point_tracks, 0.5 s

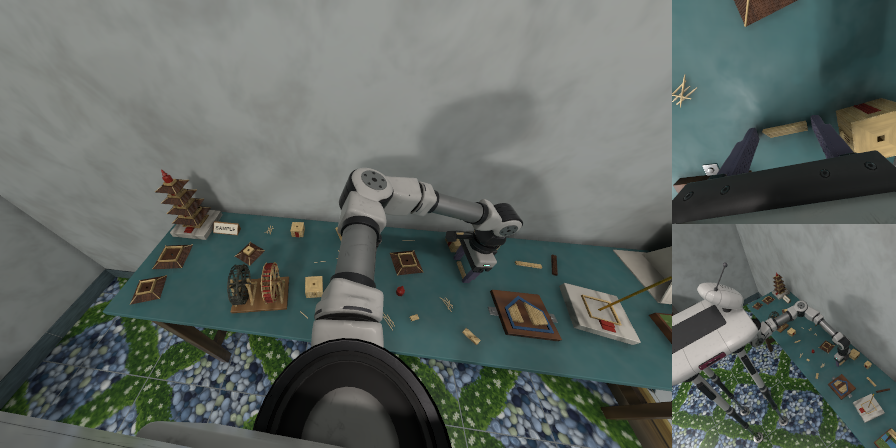R 402 140 714, -2 67 74, 4 -74 67, 73. Base. Camera 638, 0 -67 -74
0: (479.9, 244.3, 0.625)
1: (466.5, 280.2, 0.682)
2: (456.5, 254.7, 0.745)
base: (0.000, 0.000, 0.000)

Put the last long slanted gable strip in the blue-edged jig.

0: (479.8, 244.4, 0.625)
1: (465.5, 277.9, 0.688)
2: (457.3, 256.9, 0.739)
